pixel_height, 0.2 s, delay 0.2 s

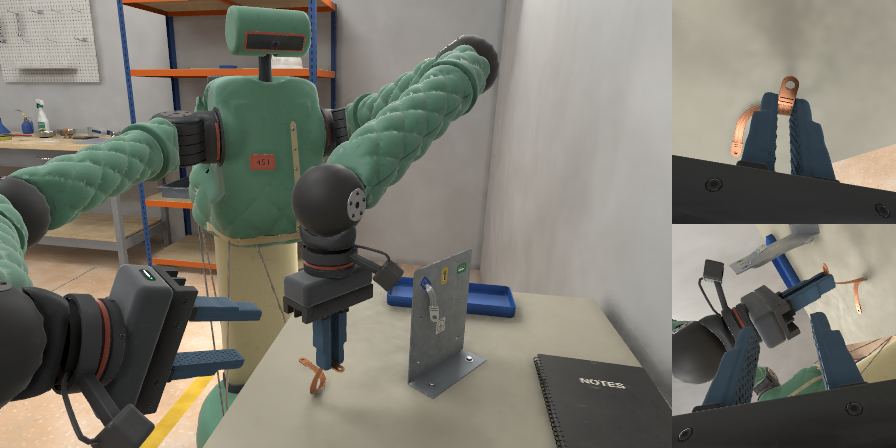R -93 226 391, 66 34 67, -36 93 -12, 40. L -6 335 530, 1 100 -2, -74 -1 -67, 11. Camera 409, 0 28 96, 100 0 0

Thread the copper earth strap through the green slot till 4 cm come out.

R315327171505488492500 L356303119499500499497
